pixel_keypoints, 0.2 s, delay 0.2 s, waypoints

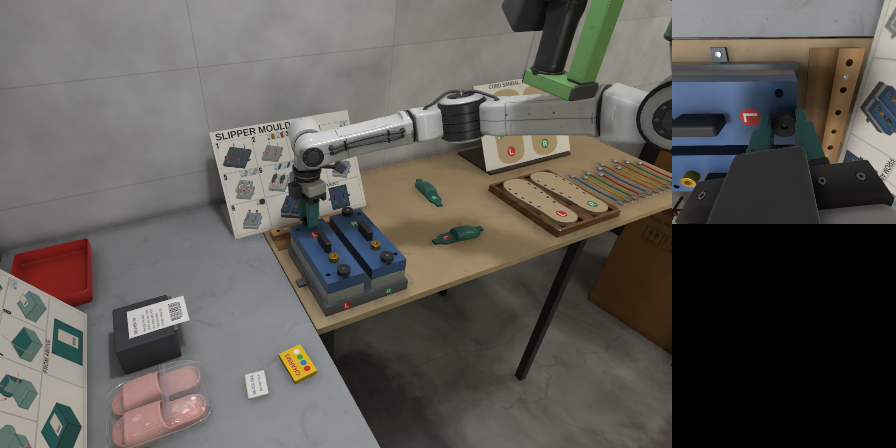R -71 -14 1101, -1 81 58, -58 -48 66, 29. Base. Camera 717, 1 -81 -58

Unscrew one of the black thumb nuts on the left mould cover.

R470430499480490514464491485 B500500500
